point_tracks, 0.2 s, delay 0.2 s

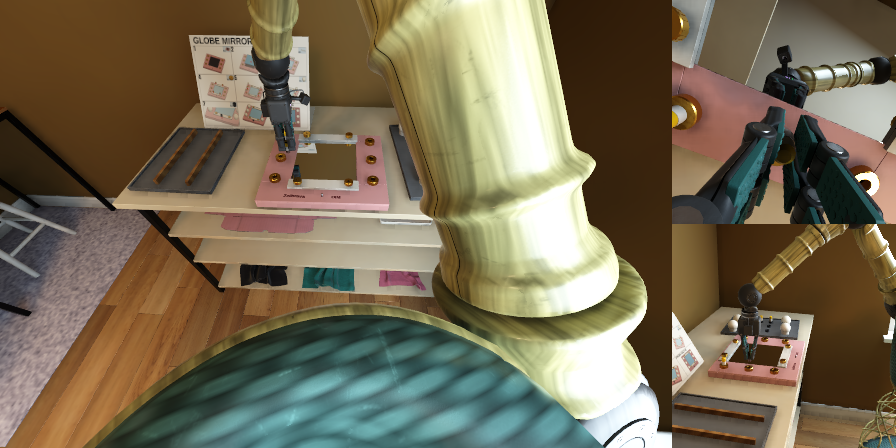R -154 -252 745, 0 61 79, 8 79 -61, 12. Base. Head -19 52. Camera 521, 0 -61 -79
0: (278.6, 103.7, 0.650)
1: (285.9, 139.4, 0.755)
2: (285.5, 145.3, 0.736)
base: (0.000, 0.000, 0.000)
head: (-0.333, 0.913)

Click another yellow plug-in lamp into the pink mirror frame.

0: (275.3, 104.6, 0.650)
1: (283.0, 141.2, 0.752)
2: (282.6, 144.9, 0.740)
base: (0.000, 0.000, 0.001)
head: (-0.332, 0.913)
